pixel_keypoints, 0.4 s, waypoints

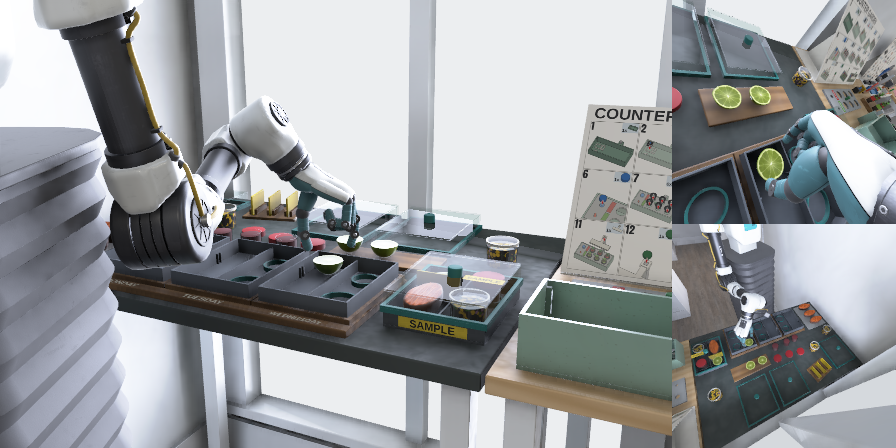R -10 28 1197, 1 96 28, 97 -7 21, 37, tips 15 11 124, 15 83 125, 6 44 74, -10 40 66, -21 39 60. Base. Camera 439, -2 -96 -28

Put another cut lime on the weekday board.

R544385571531492560557482579t500499500i500501500m500500500r500500499l501499499 B500500500
